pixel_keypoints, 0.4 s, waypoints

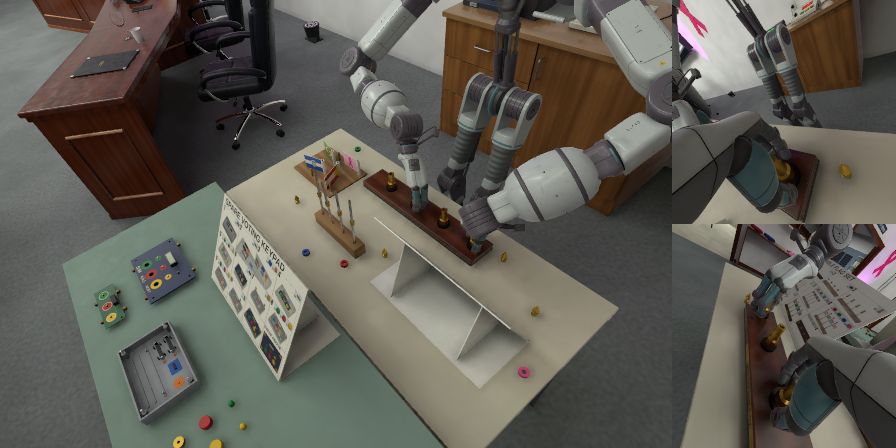R 279 -84 1338, 11 67 74, 4 74 -67, 40, tips 21 28 153, 33 87 154, 9 89 154. L 423 49 1186, 15 68 72, -14 74 -66, 40, tips 21 -27 153, 34 -88 154, 9 -89 155. Base. Camera 1017, -14 -67 -73

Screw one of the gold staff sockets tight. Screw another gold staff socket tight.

R580423500574457495584467504t500500500i500500500m500500500 L642482498642531502632514496t500500500i500500500m500500500 B500500500
